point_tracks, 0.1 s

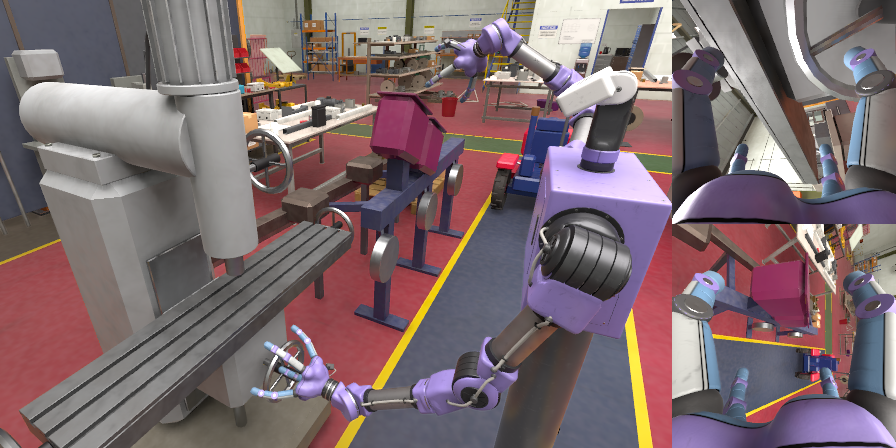R 450 -587 1508, -27 9 96, 84 -46 28, 195, tips 0 -110 179, 109 0 179, 0 109 179, -109 0 179. L -187 426 1213, -87 -34 35, 7 62 78, 195, tips 0 110 179, 110 0 179, 0 -110 179, -110 0 179. Camera 1679, -2 -90 -44
0: (468.4, 57.8, 1.393)
1: (428.6, 82.9, 1.478)
2: (470.4, 63.6, 1.539)
3: (0.000, -0.110, 0.179)
4: (0.109, 0.000, 0.179)
5: (0.000, 0.109, 0.179)
6: (-0.109, 0.000, 0.179)
10: (307.9, 376.5, 1.170)
11: (281.9, 369.2, 1.297)
12: (268.4, 345.6, 1.128)
13: (0.000, 0.110, 0.179)
14: (0.110, 0.000, 0.179)
15: (0.000, -0.110, 0.179)
16: (-0.110, 0.000, 0.179)

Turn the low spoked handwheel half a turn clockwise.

10: (302.7, 371.7, 1.179)
11: (277.3, 364.6, 1.306)
12: (264.4, 339.4, 1.139)
13: (0.000, 0.111, 0.179)
